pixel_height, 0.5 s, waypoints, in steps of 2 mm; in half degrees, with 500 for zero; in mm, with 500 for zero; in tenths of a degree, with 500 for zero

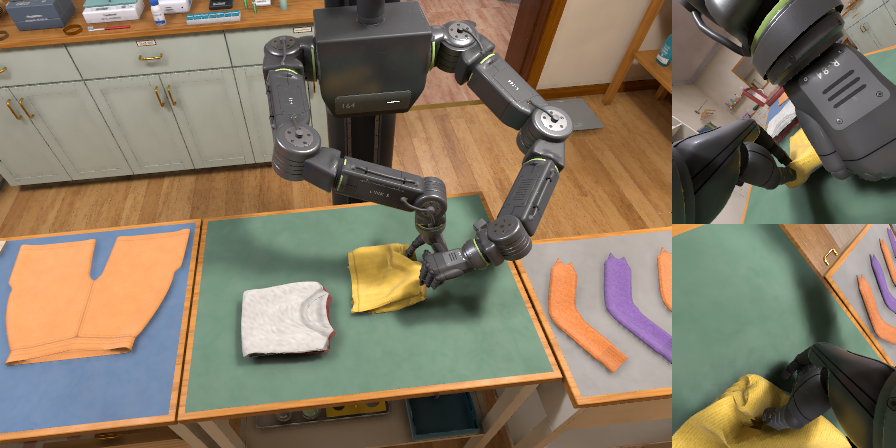R 161 868 607, -51 85 -15, 86 51 -1, 27, tips 13 12 105, 13 66 105, 5 37 62, -8 34 55, -18 33 50. L 163 824 518, -34 94 -9, 93 34 11, 0, tips 11 -32 105, 14 -44 106, 5 -38 53, -9 -36 47, -18 -35 43. Base. Camera 1695, -3 77 64, 100 4 0

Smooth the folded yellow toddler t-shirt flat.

R427257414500500500501t500500500i500500499m500500501l500500500 L424281435t504476489i504522489m500500500r500500500l501501500 B500500500
